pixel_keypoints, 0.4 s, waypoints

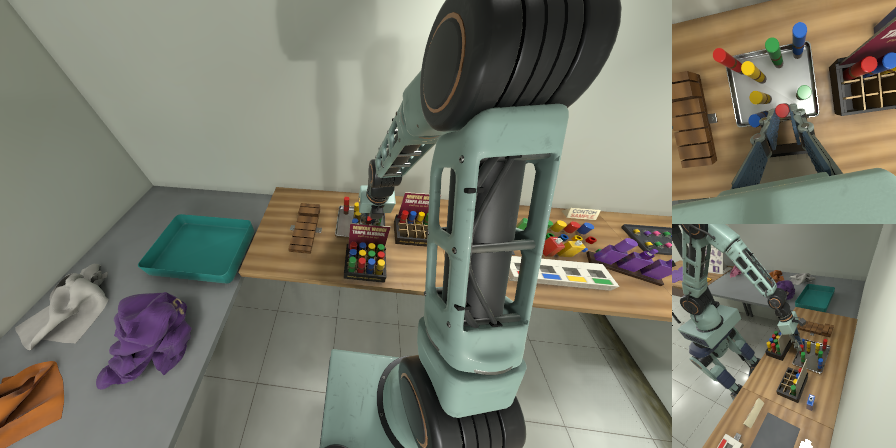R 116 -11 781, 1 39 92, 100 1 -1, 21. Base. Camera 680, 0 -65 -76

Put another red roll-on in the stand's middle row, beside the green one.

R546456438535483448545483447 B500500500
